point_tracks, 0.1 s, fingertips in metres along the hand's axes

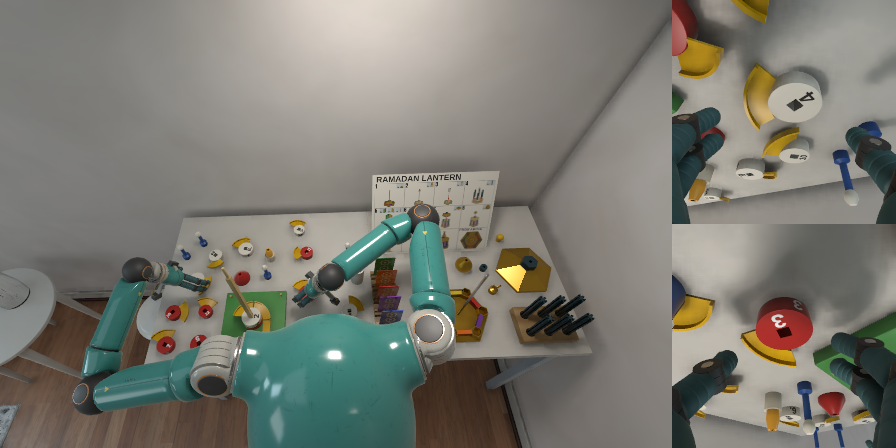R -90 213 1134, -33 31 89, -60 66 -45, 75, tips 0 -47 145, 12 45 146, -12 46 147. L -481 177 1158, 23 22 95, -86 -42 30, 101, tips 0 60 145, 12 -58 147, -12 -58 147. Base. Camera 1112, -1 -57 -82
0: (317.9, 282.6, 1.027)
1: (316.4, 277.6, 1.156)
2: (297.8, 299.3, 1.113)
3 thumb: (0.000, -0.047, 0.145)
4 index: (0.012, 0.045, 0.146)
5 middle: (-0.012, 0.046, 0.147)
10: (165.8, 273.1, 1.045)
11: (177.7, 267.9, 1.177)
12: (204.1, 284.6, 1.140)
13 thumb: (0.000, 0.060, 0.145)
14 index: (0.012, -0.058, 0.147)
15 middle: (-0.012, -0.058, 0.147)
base: (0.000, 0.000, 0.000)

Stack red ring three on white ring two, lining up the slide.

0: (316.5, 285.4, 1.046)
1: (314.8, 281.2, 1.173)
2: (297.8, 300.0, 1.135)
3 thumb: (0.000, -0.042, 0.145)
4 index: (0.012, 0.041, 0.146)
5 middle: (-0.012, 0.041, 0.147)
10: (165.8, 273.1, 1.045)
11: (177.6, 267.8, 1.177)
12: (204.1, 284.6, 1.140)
13 thumb: (0.000, 0.059, 0.145)
14 index: (0.012, -0.059, 0.147)
15 middle: (-0.012, -0.059, 0.147)
